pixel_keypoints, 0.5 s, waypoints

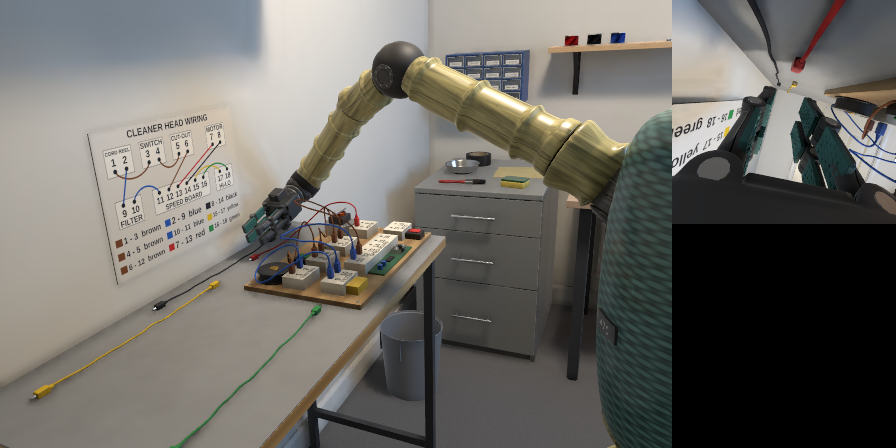R -197 20 1374, -48 57 -66, 85 12 -52, 30. Camera 499, -6 -95 -31

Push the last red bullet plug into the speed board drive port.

R447482501413520501427524501
